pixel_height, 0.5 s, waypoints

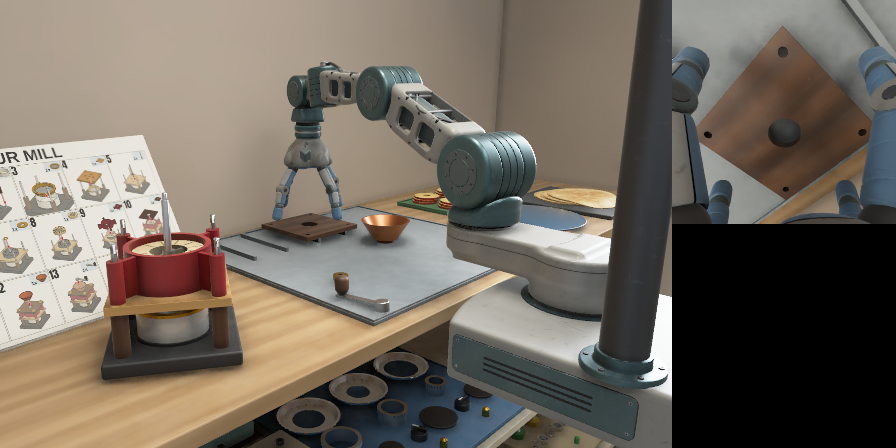R -62 323 1371, 0 100 -1, -70 1 72, 160, tips 0 -93 157, 93 0 157, 0 93 157, -93 0 157. Base. Camera 397, 0 26 97, 100 0 0

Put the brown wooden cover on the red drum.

R309206070501500500500t500500500i500500500m500500500r500500500 B500500500
